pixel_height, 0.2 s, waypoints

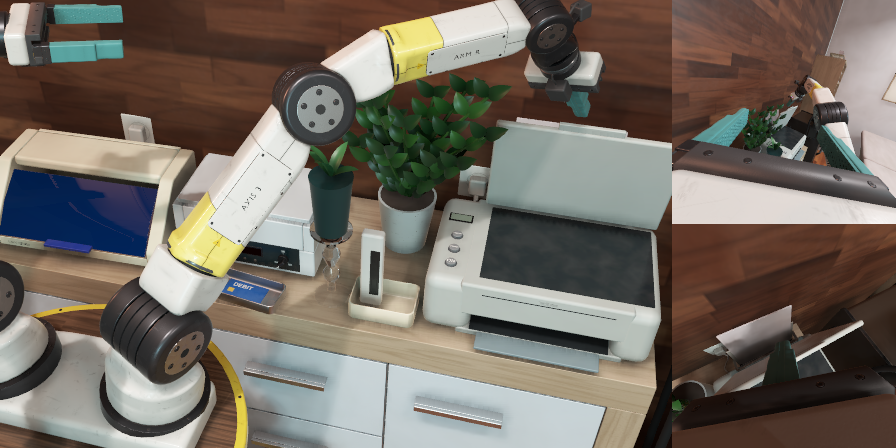R 415 705 1175, 47 79 39, 82 -22 -53, 0. L -323 521 1083, 97 7 21, 21 -1 -98, 110. Camera 1103, 0 63 77, 100 0 0

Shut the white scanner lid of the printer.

R579112378501500499500 L113030582500500500500
